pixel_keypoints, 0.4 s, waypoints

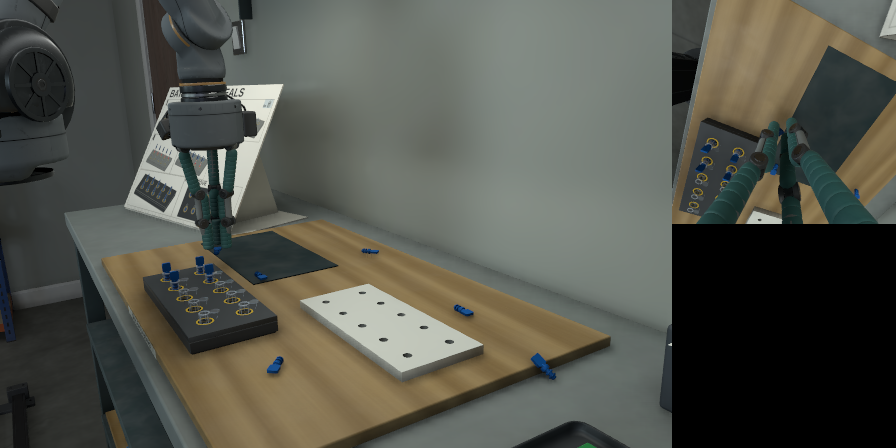R -174 22 853, 4 97 24, -11 -24 96, 14. Base. Camera 278, -4 -97 -25

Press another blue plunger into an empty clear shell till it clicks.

R377370409379501444379490433
